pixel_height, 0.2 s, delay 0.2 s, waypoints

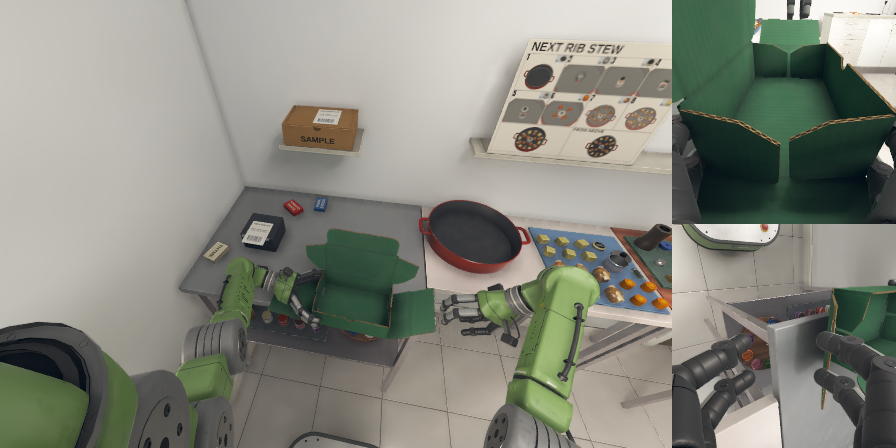R 309 660 290, -54 84 11, -82 -55 17, 55, tips 18 -35 147, 18 36 147, -18 35 147, -18 -35 147. L -37 723 388, 95 25 -18, -19 0 -98, 126, tips 19 77 141, 18 -76 144, -18 -74 145, -18 78 144. Base. Camera 753, 0 72 69, 100 0 0

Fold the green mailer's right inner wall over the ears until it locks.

R443321070503501511501t500500499i500500500m500500500r500501500 L323297029500500501497t500499500i500515505m500533506r500461508 B500500500
